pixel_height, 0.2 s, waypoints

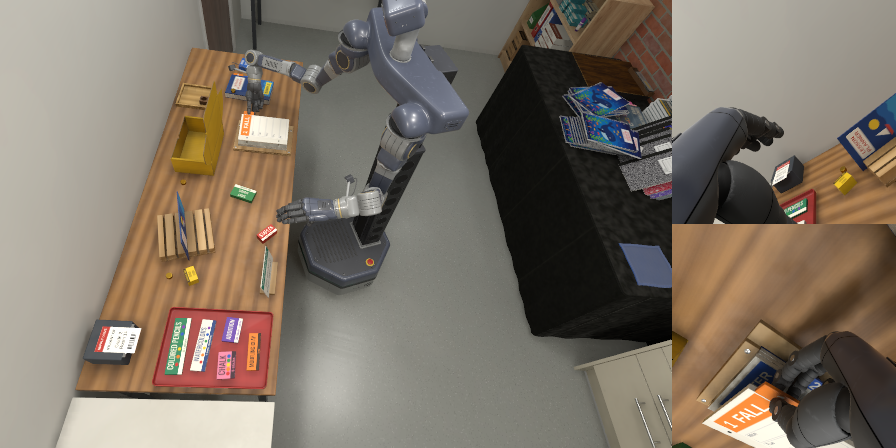R -219 1245 1328, -1 25 -97, 5 97 25, 0, tips 17 45 120, 24 57 124, 5 58 123, -10 41 66, -21 39 60. L 18 993 621, -57 82 -6, 82 57 8, 96, tips 15 12 123, 21 -106 124, 4 -106 125, -13 -107 122, -28 -104 102. Base. Camera 1322, 12 85 52, 99 -14 0

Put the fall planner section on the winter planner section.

R249113072500500500500t504523486i498488495m500489494l501500500 L295217330 B500500500
